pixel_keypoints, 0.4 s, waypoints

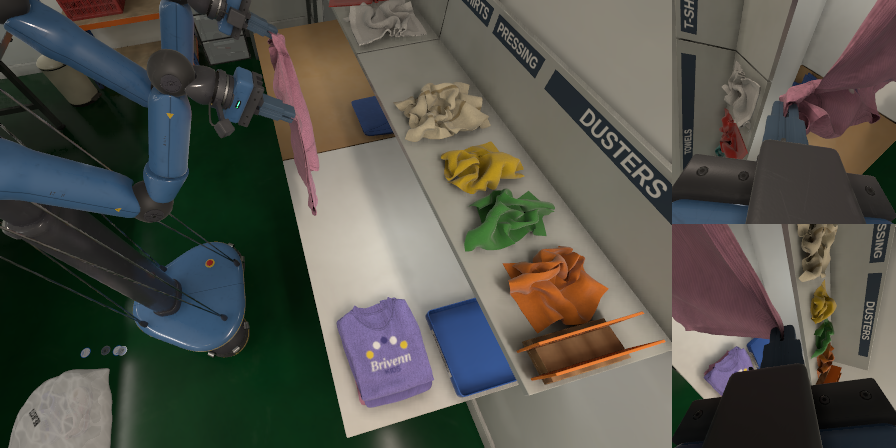R -102 -235 685, 83 13 55, 52 -54 -66, 3. L -166 -495 831, 82 13 56, -49 67 55, 4. Base. Camera 1002, -3 -51 -86

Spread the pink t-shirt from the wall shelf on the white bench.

R397307499451340497454332503 L389178498435218496438208502 B491512500
